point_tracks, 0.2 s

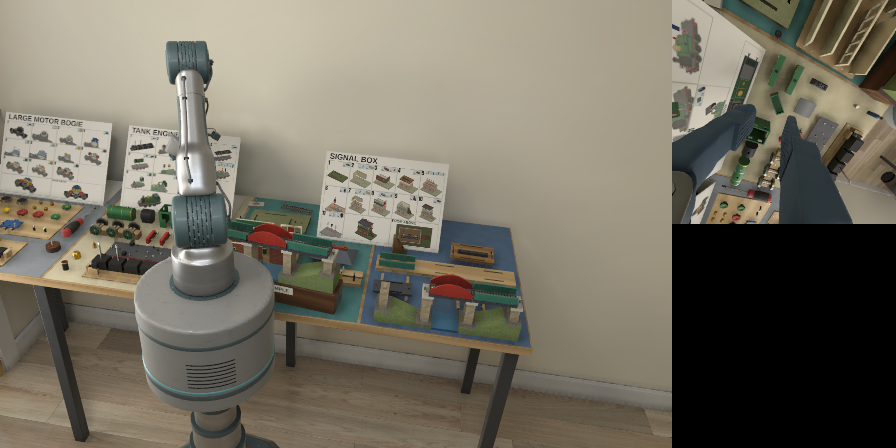R -466 -164 1951, -6 91 41, 0 42 -91, 36. Base. Camera 1102, 5 -86 -52
0: (192.6, 138.5, 1.901)
1: (196.0, 170.8, 1.976)
2: (192.4, 176.5, 1.925)
base: (0.000, 0.000, 0.000)

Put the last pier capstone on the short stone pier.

0: (206.5, 130.7, 1.924)
1: (209.6, 162.8, 1.999)
2: (206.3, 168.3, 1.948)
